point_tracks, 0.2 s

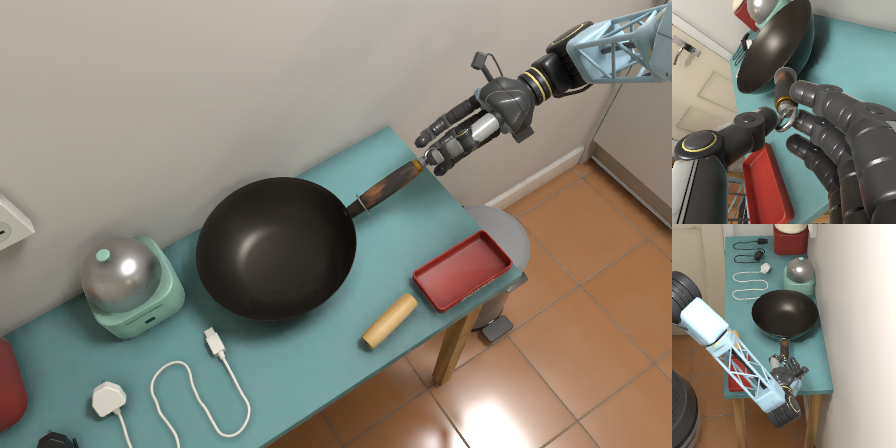R 175 -122 935, -82 56 14, 1 -23 97, 12, tips 0 -18 176, 30 14 178, 0 17 179, -30 14 178. Base. Camera 894, -7 -50 -86
0: (497.0, 110.9, 0.918)
1: (438.7, 153.0, 0.919)
2: (435.5, 151.1, 0.950)
3: (0.000, -0.018, 0.176)
4: (0.030, 0.014, 0.178)
5: (0.000, 0.017, 0.179)
6: (-0.030, 0.014, 0.178)
base: (0.000, 0.000, 0.000)

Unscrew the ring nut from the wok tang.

0: (497.4, 110.7, 0.918)
1: (439.8, 154.4, 0.927)
2: (435.4, 149.5, 0.943)
3: (0.000, -0.015, 0.176)
5: (0.000, 0.014, 0.178)
